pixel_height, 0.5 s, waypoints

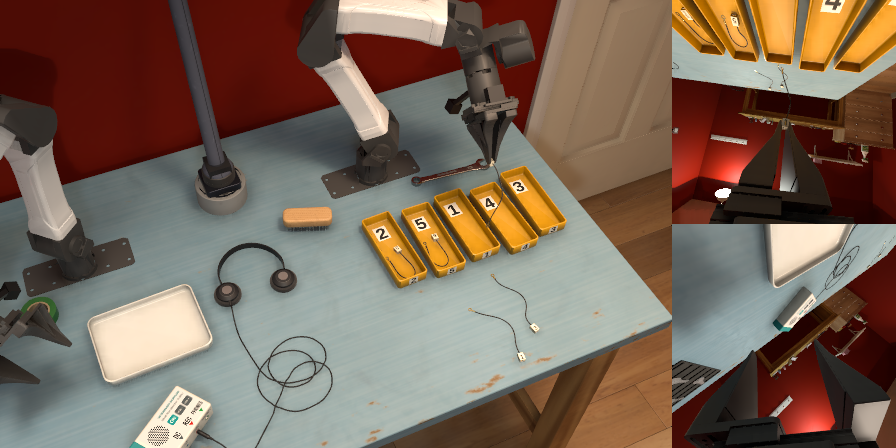R -443 1074 607, 75 57 -35, 66 -53 53, 75. L 277 1018 987, 21 61 -76, 96 -1 26, 7. Camera 1189, 0 77 63, 100 0 0

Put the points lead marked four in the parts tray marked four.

L506149167498514501497
